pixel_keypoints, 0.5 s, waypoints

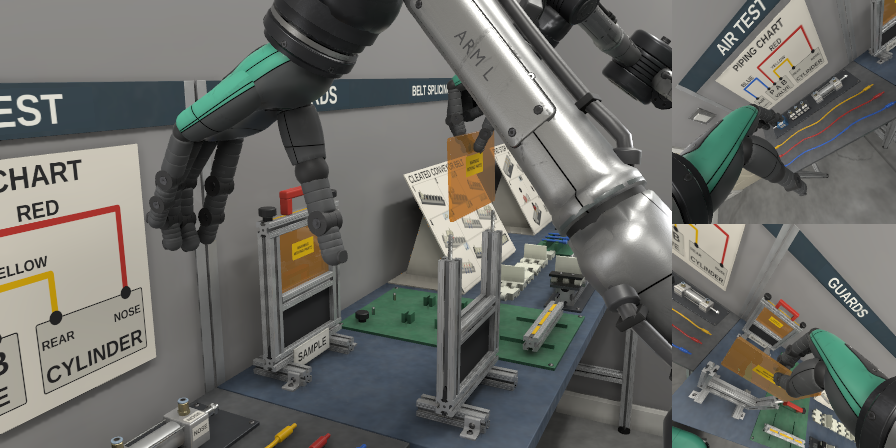R 189 -113 890, -3 97 24, -86 -14 49, 0, tips 16 36 124, 24 51 126, 7 50 125, -10 43 56, -22 42 51. L -52 10 451, 2 98 21, 85 9 -51, 96, tips 15 12 123, 21 -106 124, 4 -106 125, -13 -107 122, -28 -104 102. Base. Camera 465, -2 -98 -21

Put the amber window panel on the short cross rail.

R646296506642427506629424505t501513496i498493497m499493496r500500500l500500500 L418260502 B500500500
